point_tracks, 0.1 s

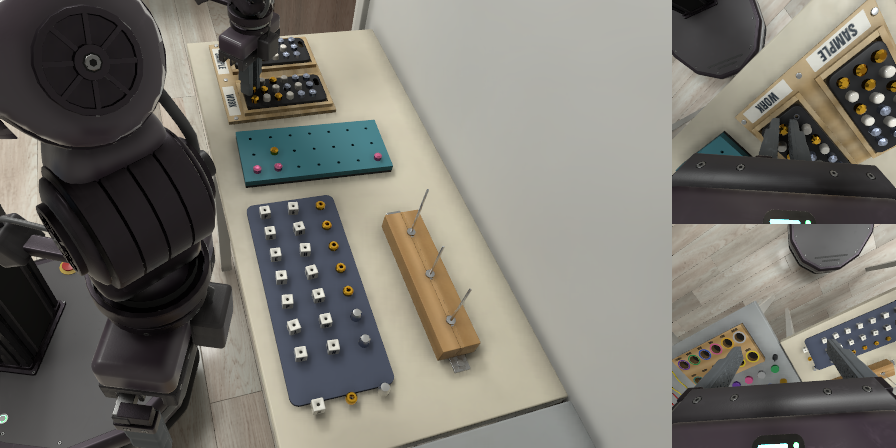R -127 112 443, -12 59 80, 9 -80 60, 110. L -151 -246 974, -12 59 80, 47 -67 57, 11. Base. Camera 693, 12 -59 -80
0: (154.8, 288.9, 0.346)
1: (153.0, 447.0, 0.404)
2: (195.1, 291.7, 0.481)
10: (249.1, 23.5, 0.879)
11: (254.3, 78.7, 0.983)
12: (244.2, 88.1, 0.965)
base: (0.000, 0.000, 0.000)

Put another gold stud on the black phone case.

0: (154.5, 288.7, 0.346)
1: (152.8, 446.8, 0.404)
2: (194.8, 291.5, 0.481)
10: (248.9, 26.1, 0.882)
11: (252.5, 82.5, 0.984)
12: (246.0, 88.7, 0.972)
